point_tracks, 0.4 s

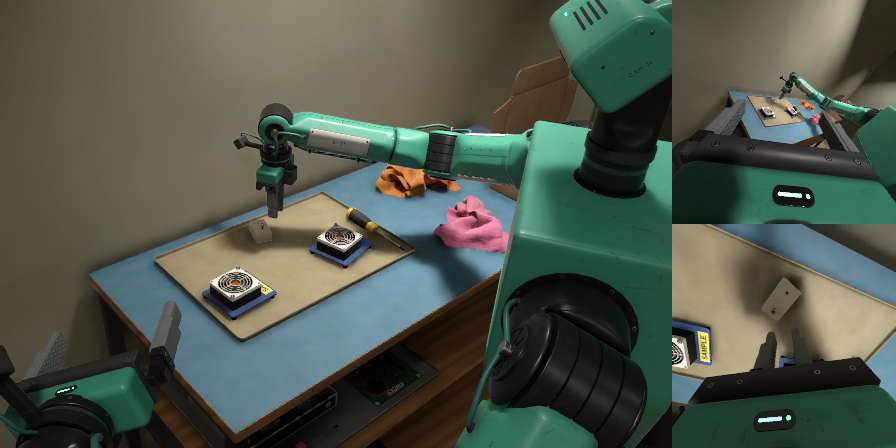R -137 -34 1475, -5 84 54, 30 -50 81, 24. L -217 105 633, -4 -48 88, 96 -27 -10, 110. Base. Camera 853, 5 -84 -53
0: (274.7, 160.6, 1.411)
1: (271.1, 212.6, 1.458)
2: (278.4, 203.4, 1.493)
10: (73.9, 422.6, 0.528)
11: (174.7, 313.7, 0.627)
12: (51.6, 347.3, 0.640)
base: (0.000, 0.000, 0.000)

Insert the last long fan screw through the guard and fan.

0: (263.6, 162.7, 1.412)
1: (262.6, 214.8, 1.459)
2: (265.1, 204.8, 1.495)
10: (74.1, 422.5, 0.528)
11: (175.0, 313.6, 0.627)
12: (51.8, 347.1, 0.640)
